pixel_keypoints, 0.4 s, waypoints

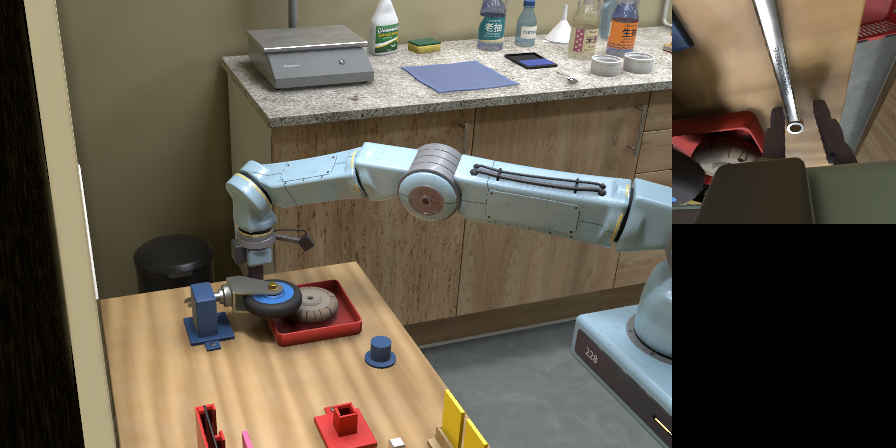R -145 113 1508, -2 90 44, -34 -42 84, 30. Base. Camera 795, 2 -89 -45

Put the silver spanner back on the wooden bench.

R426443470
